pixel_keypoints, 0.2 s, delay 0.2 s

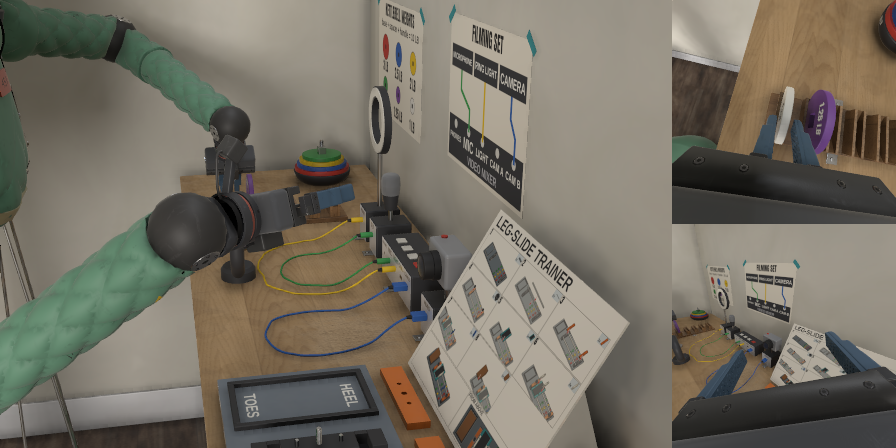R -33 -32 1170, 64 -20 74, 74 -10 -67, 110. L -251 -87 2147, -10 61 79, 98 -7 18, 22. Base. Camera 738, -1 -94 -34

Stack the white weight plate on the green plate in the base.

R407488500439471500511452500 L394389499397440498389440500 B500500500
